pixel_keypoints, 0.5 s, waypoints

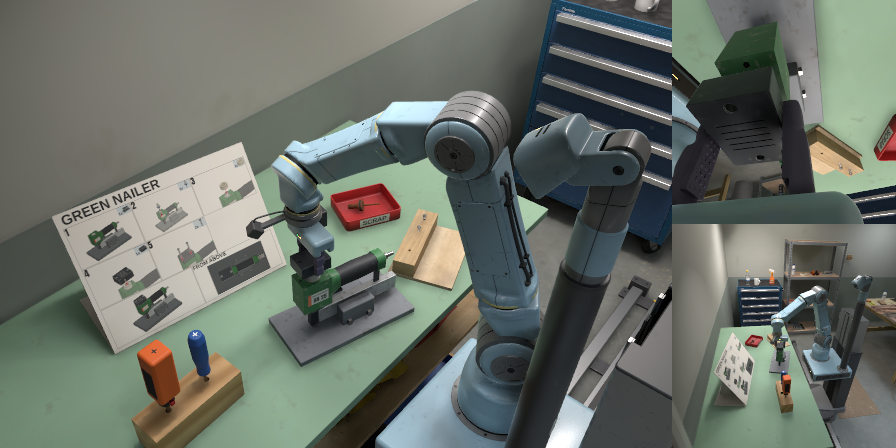R -59 56 1209, 1 77 64, -53 -54 66, 46. Base. Camera 1016, 0 -77 -64

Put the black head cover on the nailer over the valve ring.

R467484514476569515462543510 B500500500
